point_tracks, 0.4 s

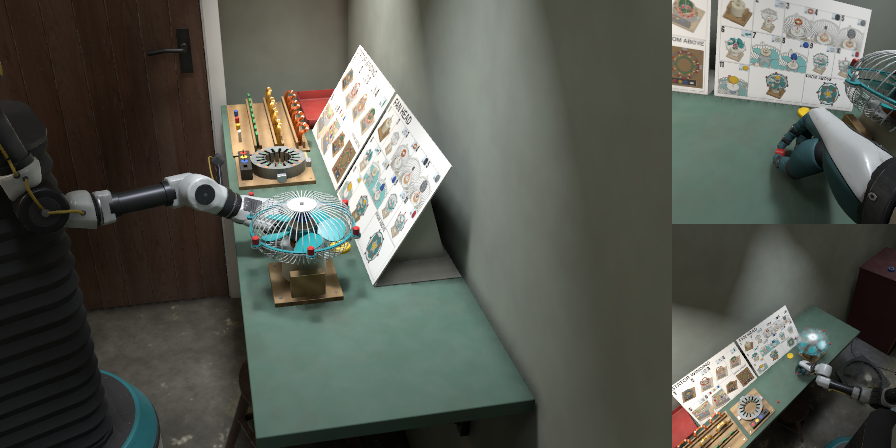R -139 9 1629, 24 51 83, 97 -10 -21, 2, tips 15 33 124, 16 56 126, 6 44 66, -10 42 59, -22 41 53. Base. Camera 848, -1 -87 -50
0: (257.9, 199.0, 1.530)
1: (270.4, 227.3, 1.631)
2: (279.4, 226.4, 1.626)
3: (0.015, 0.033, 0.124)
4: (0.016, 0.056, 0.126)
5: (0.006, 0.044, 0.066)
6: (-0.010, 0.042, 0.059)
7: (-0.022, 0.041, 0.053)
base: (0.000, 0.000, 0.000)

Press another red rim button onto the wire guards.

0: (256.6, 190.7, 1.549)
1: (272.8, 226.8, 1.634)
2: (280.8, 224.1, 1.632)
3: (0.017, 0.039, 0.123)
4: (0.016, 0.051, 0.125)
5: (0.006, 0.044, 0.067)
6: (-0.011, 0.042, 0.058)
7: (-0.021, 0.040, 0.054)
